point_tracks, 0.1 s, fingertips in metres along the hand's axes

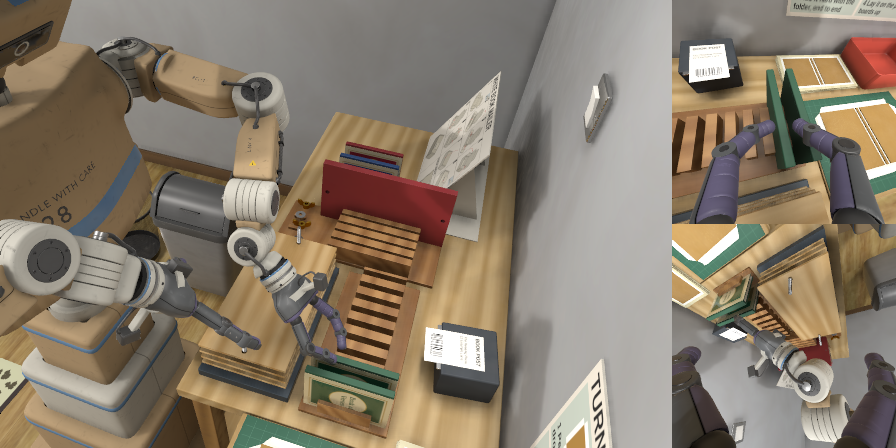R -176 117 763, 41 28 87, -68 -54 49, 126, tips 0 -96 130, 0 96 132. L -2 217 879, 58 80 16, -44 47 -76, 20, tips 0 18 146, 0 -18 146. Base. Camera 914, 6 -72 -69
0: (162.2, 287.2, 0.658)
1: (247.3, 331.9, 0.727)
2: (191.8, 271.8, 0.798)
3 thumb: (0.000, -0.096, 0.130)
4 index: (0.000, 0.096, 0.132)
10: (292.6, 294.6, 0.861)
11: (328.7, 355.9, 0.864)
12: (339.0, 340.7, 0.894)
13 thumb: (0.000, 0.018, 0.146)
14 index: (0.000, -0.018, 0.146)
base: (0.000, 0.000, 0.000)

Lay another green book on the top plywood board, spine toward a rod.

0: (162.3, 287.2, 0.658)
1: (247.3, 331.9, 0.727)
2: (191.8, 271.9, 0.798)
3 thumb: (0.000, -0.097, 0.130)
10: (298.3, 299.4, 0.865)
11: (334.2, 360.6, 0.868)
12: (344.3, 345.1, 0.899)
14 index: (0.000, -0.018, 0.147)
